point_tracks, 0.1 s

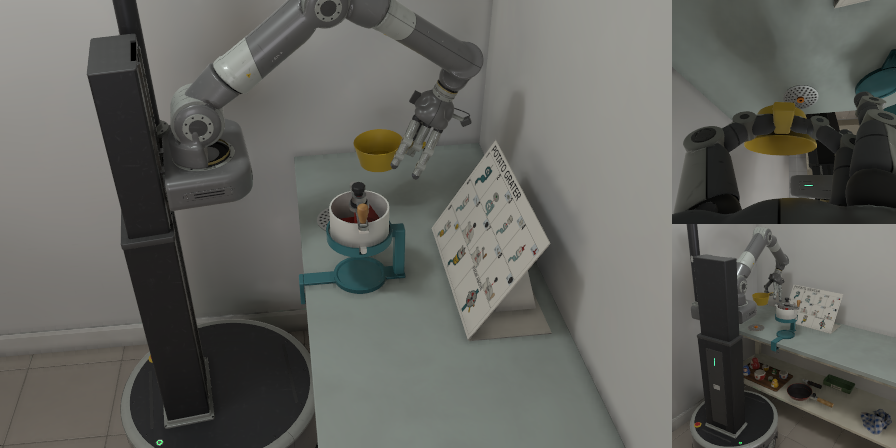R 194 -202 1952, -41 69 60, -15 60 -79, 15, tips 0 -22 157, 30 99 175, 0 16 159, -30 95 176. Base. Camera 1212, -3 -80 -60
0: (430.7, 111.1, 1.880)
1: (409.0, 143.1, 1.966)
2: (408.1, 149.9, 1.938)
3: (0.000, -0.022, 0.157)
4: (0.030, 0.099, 0.175)
5: (0.000, 0.016, 0.159)
6: (-0.030, 0.095, 0.176)
base: (0.000, 0.000, 0.000)

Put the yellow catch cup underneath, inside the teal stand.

0: (424.9, 108.8, 1.825)
1: (402.0, 143.4, 1.904)
2: (401.6, 147.4, 1.888)
3: (0.000, -0.003, 0.147)
5: (0.000, -0.014, 0.139)
